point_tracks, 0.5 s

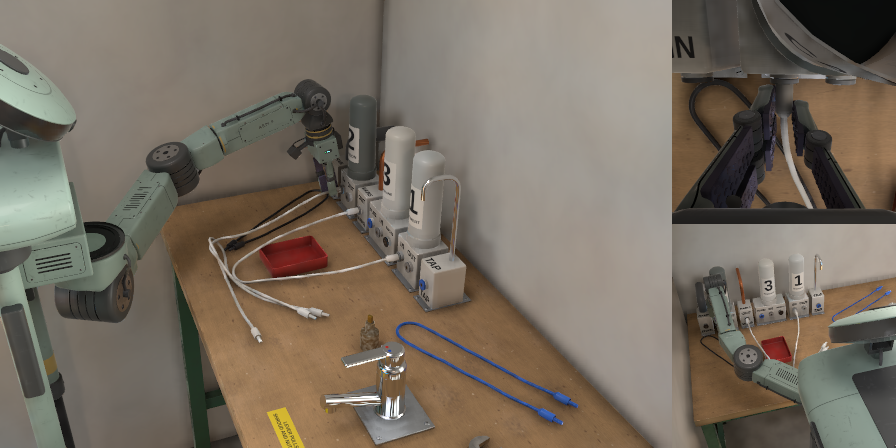R -14 -93 1893, 16 81 56, 38 48 -79, 13. Base. Camera 949, 1 -86 -51
0: (320.9, 143.5, 1.826)
1: (326.9, 182.7, 1.906)
2: (331.8, 188.5, 1.880)
base: (0.000, 0.000, 0.000)

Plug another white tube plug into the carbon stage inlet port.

0: (320.9, 143.5, 1.826)
1: (325.6, 181.2, 1.913)
2: (333.1, 190.0, 1.874)
